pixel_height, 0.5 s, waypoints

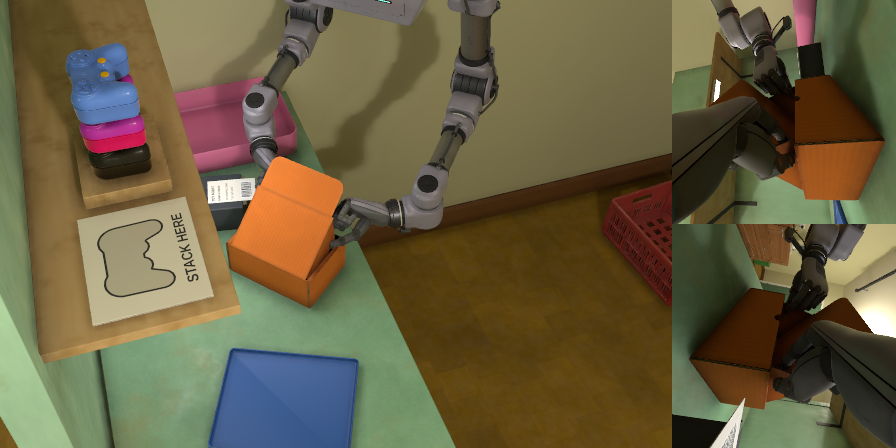R -162 1274 1273, -40 41 -82, 83 -21 -51, 0, tips 15 35 124, 21 51 125, 5 45 63, -12 43 56, -28 40 51. L -6 1275 1179, -70 36 -62, 71 34 -61, 0, tips 15 -36 123, 21 -51 125, 5 -44 65, -12 -42 58, -28 -39 53. Base. Camera 1382, 0 72 69, 100 -1 0

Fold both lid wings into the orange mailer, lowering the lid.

R262206109500500500514t501487500i501515500m500500506r500498506l500498504 L329239107t501496499i500503499m500500500r500500500l500500499 B500500500
